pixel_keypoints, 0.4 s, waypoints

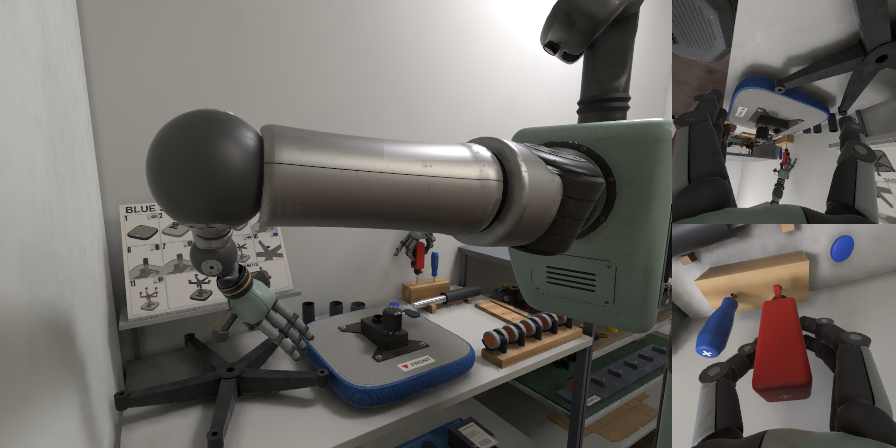R 326 124 1468, -10 89 44, -95 4 -31, 35, tips 0 -28 144, 23 24 146, 0 26 146, -23 79 145. L -126 225 741, 34 75 57, -80 -9 59, 126, tips 0 76 145, 23 -74 147, 0 -74 147, -23 -74 147. Base. Camera 568, -2 -99 -17

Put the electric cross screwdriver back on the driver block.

R585512502583550501574551504t500529488i500478492m500474490r500501500 L409607500415649500464677500 B500500499
